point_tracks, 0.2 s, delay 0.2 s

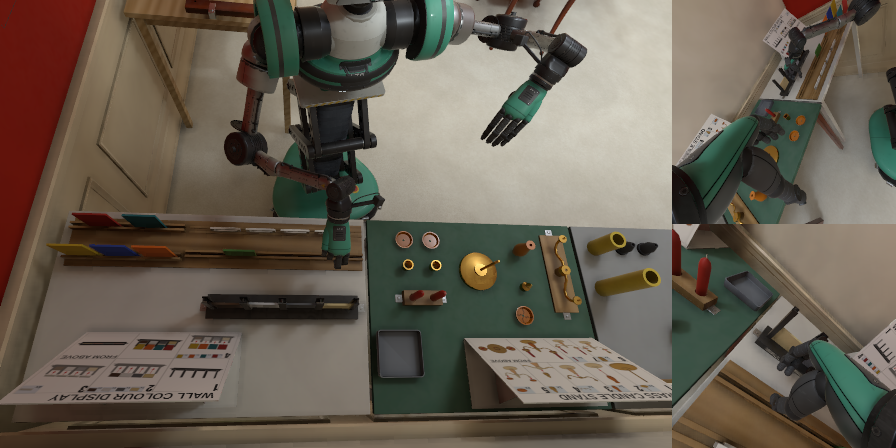R 8 83 1041, -12 39 91, 4 92 -38, 36, tips 15 21 124, 24 72 126, 6 72 126, -10 40 66, -22 39 60. L 435 -269 981, -11 35 93, 63 -70 34, 90, tips 15 6 125, 21 -99 125, 4 -99 125, -12 -100 122, -28 -100 105. Base. Camera 1083, 10 -35 -93
0: (343.7, 237.2, 0.931)
1: (337.2, 242.7, 1.052)
2: (338.1, 261.0, 1.030)
3: (0.015, 0.021, 0.124)
4: (0.024, 0.072, 0.126)
5: (0.006, 0.072, 0.126)
6: (-0.010, 0.040, 0.066)
7: (-0.022, 0.039, 0.060)
10: (521.0, 94.1, 0.869)
11: (504.4, 112.3, 1.000)
12: (485.0, 136.7, 0.962)
13: (0.015, 0.006, 0.125)
14: (0.021, -0.099, 0.125)
15: (0.004, -0.099, 0.125)
16: (-0.012, -0.100, 0.122)
17: (-0.028, -0.100, 0.105)
base: (0.000, 0.000, 0.000)

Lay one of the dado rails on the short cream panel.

0: (338.1, 215.5, 1.006)
1: (333.5, 221.7, 1.127)
2: (333.7, 238.6, 1.107)
7: (-0.021, 0.040, 0.059)
10: (521.0, 94.0, 0.869)
11: (504.5, 112.1, 0.999)
12: (485.0, 136.6, 0.962)
16: (-0.013, -0.100, 0.122)
